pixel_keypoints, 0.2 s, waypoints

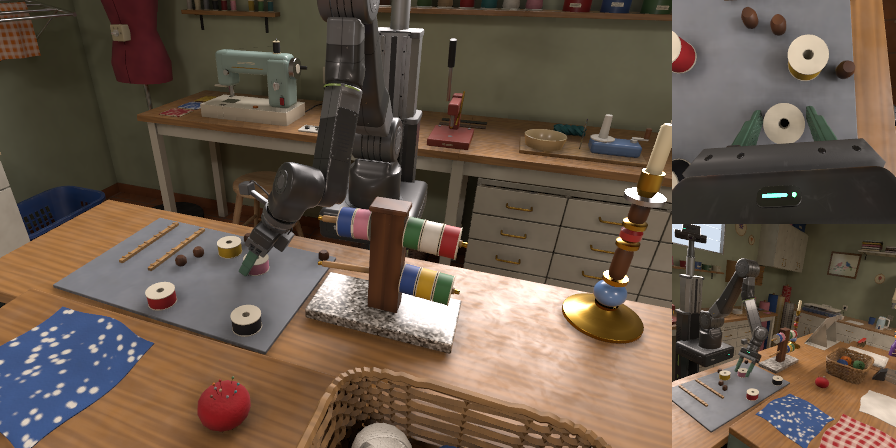R -178 78 985, -47 68 56, 33 -46 83, 63. Base. Camera 570, 0 -88 -48

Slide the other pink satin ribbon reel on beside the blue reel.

R439496501413561518422546485 B500500500
